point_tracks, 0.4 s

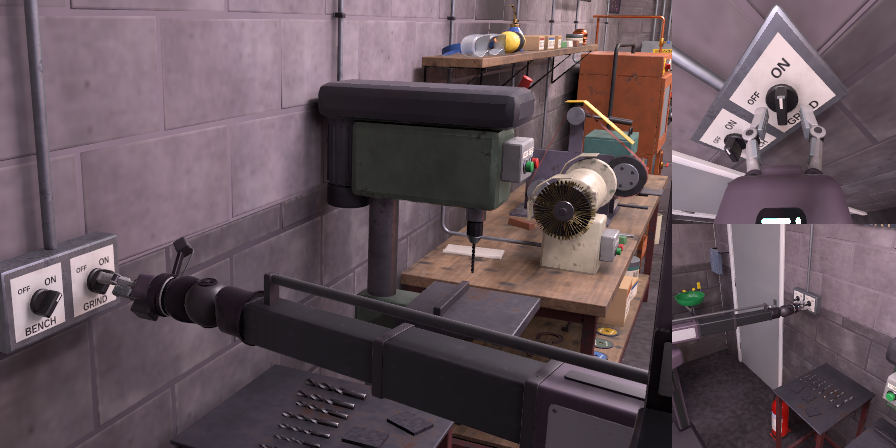R -372 101 1309, -90 -11 43, 32 52 79, 35. Camera 1641, 1 -97 -25
0: (168.9, 294.7, 1.258)
1: (101.6, 275.9, 1.287)
2: (119.7, 291.3, 1.331)

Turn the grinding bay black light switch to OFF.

0: (165.0, 293.6, 1.262)
1: (98.0, 274.8, 1.292)
2: (116.1, 290.2, 1.336)
